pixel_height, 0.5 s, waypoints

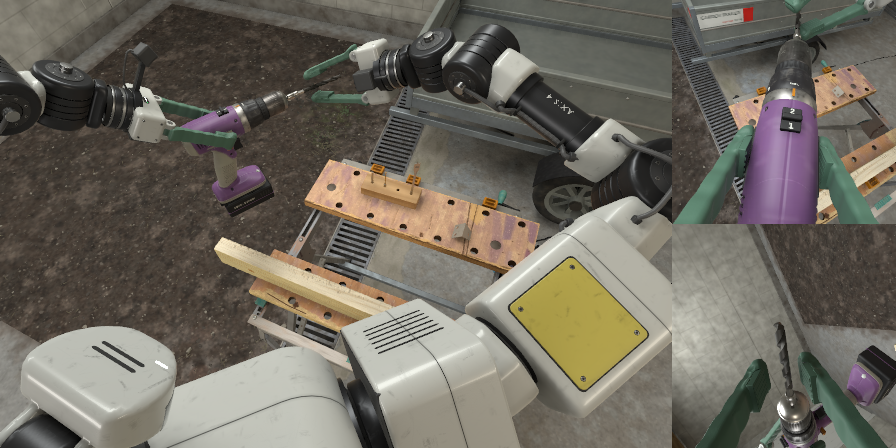R -66 496 658, -82 42 38, 26 88 -40, 29. L -247 505 553, 66 65 38, 51 -1 -86, 55. Camera 948, -5 83 55, 100 6 0

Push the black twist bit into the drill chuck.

R350068452518561473500 L217127447501500499490
